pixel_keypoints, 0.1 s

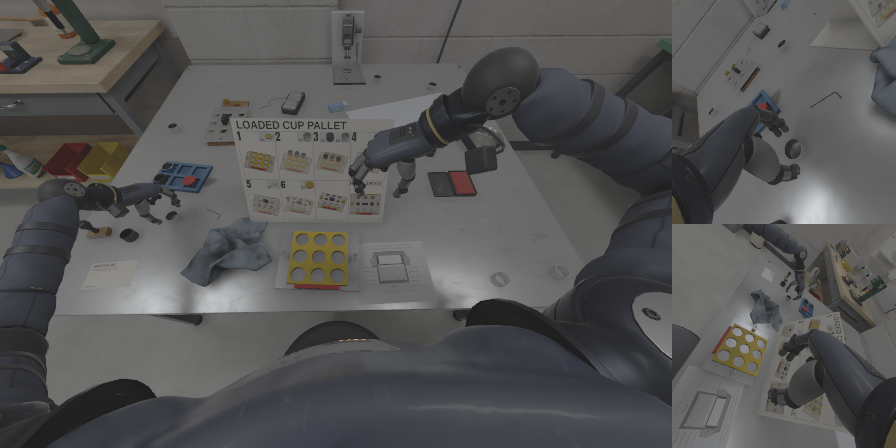R 84 -66 433, 0 51 86, -98 -15 9, 53, tips 15 12 125, 24 81 125, 6 81 125, -10 40 66, -22 39 60. L -518 -38 686, 0 51 86, -36 80 -48, 54, tips 15 -12 124, 23 -81 126, 6 -82 126, -9 -40 66, -21 -39 60. Base. Camera 1357, 0 -51 -86

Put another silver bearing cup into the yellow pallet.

R556370500563452499522444500t500500500m500500500r500500499l500500499 L306448525327498525341473518t500500500i500500500m500500500r500500500l500500500 B500500500
